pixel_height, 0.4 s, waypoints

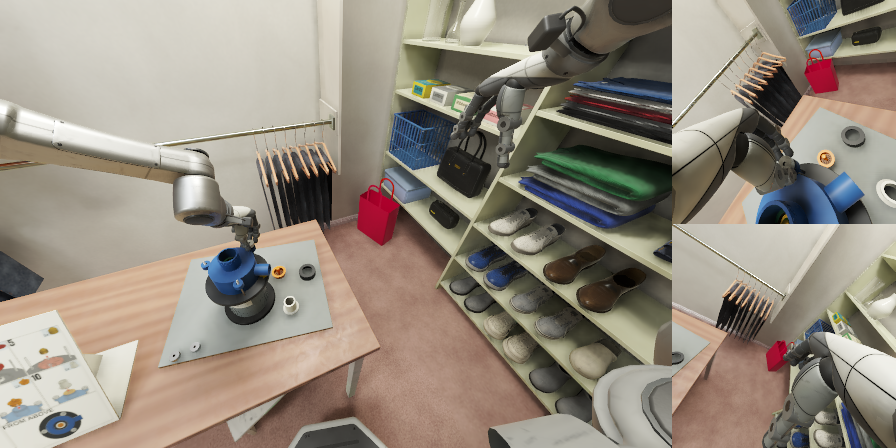R 260 173 400, 0 100 0, -13 0 99, 104, tips 9 -10 133, 25 112 135, 7 113 135, -11 113 131. L -245 470 431, -4 100 -7, -8 -7 -99, 17, tips 16 -34 134, 26 -66 134, 7 -69 135, -11 -46 61. Base. Camera 700, 0 68 73, 100 0 0

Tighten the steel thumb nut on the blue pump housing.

R476144527500500500500 L248241230502448504505t500503500i500495500m500497500r500500500 B500500500
